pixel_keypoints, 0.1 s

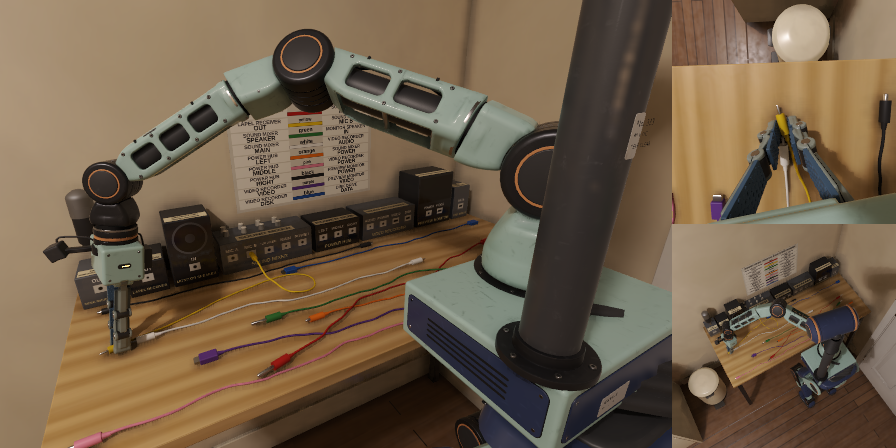R -383 201 649, -11 96 24, -67 -26 70, 15. Base. Camera 437, -2 -93 -36

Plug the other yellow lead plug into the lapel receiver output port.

R282575499285672507282664491 B500500500
